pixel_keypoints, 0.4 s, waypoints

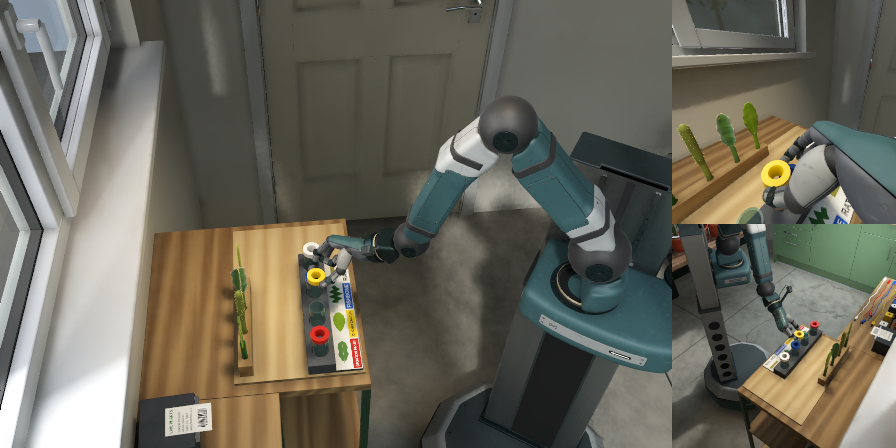R -39 112 1579, -62 75 24, -52 -62 59, 22, tips 15 21 124, 15 70 125, 7 45 63. Base. Camera 1358, 0 -69 -72

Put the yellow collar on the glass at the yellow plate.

R513544489485613489478602483t501513498i502488497m500500500 B500500500
